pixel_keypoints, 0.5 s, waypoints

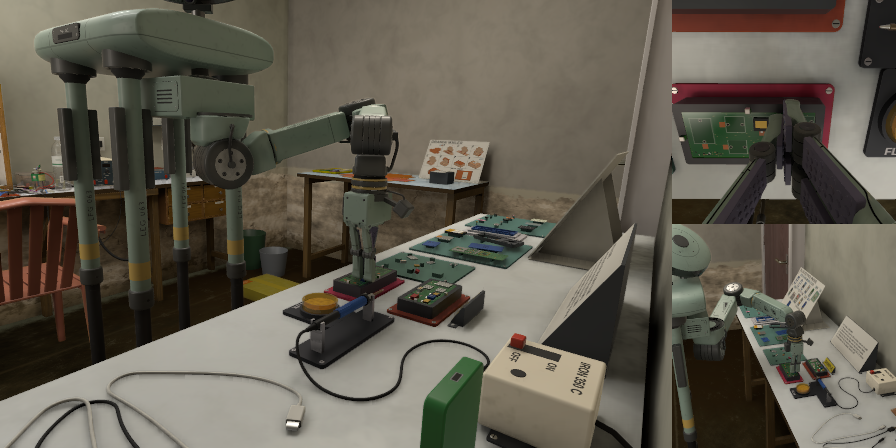R 54 86 804, -3 98 21, -59 15 -79, 0. Base. Camera 289, 3 -98 -21

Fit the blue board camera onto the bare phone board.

R532465502534557510524563494 B500500500
